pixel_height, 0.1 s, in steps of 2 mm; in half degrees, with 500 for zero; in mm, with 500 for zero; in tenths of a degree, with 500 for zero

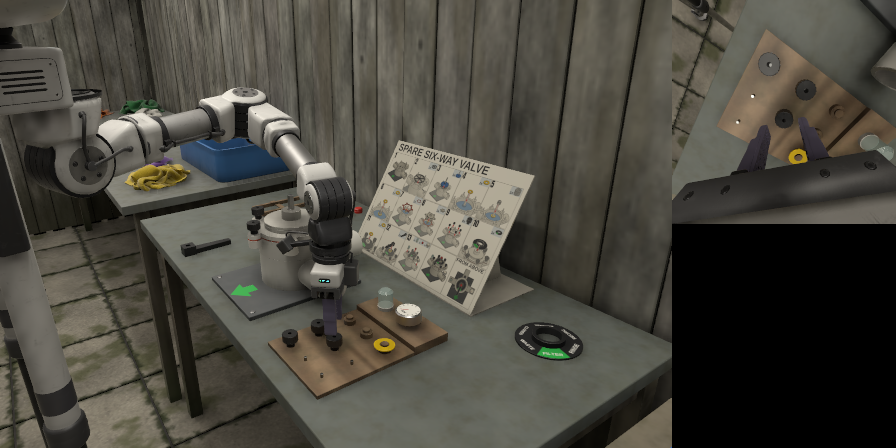R -20 482 768, 0 100 0, 18 0 98, 40. Base. Camera 1310, -1 37 93, 100 3 0

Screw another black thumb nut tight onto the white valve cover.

R334330403 B500500500
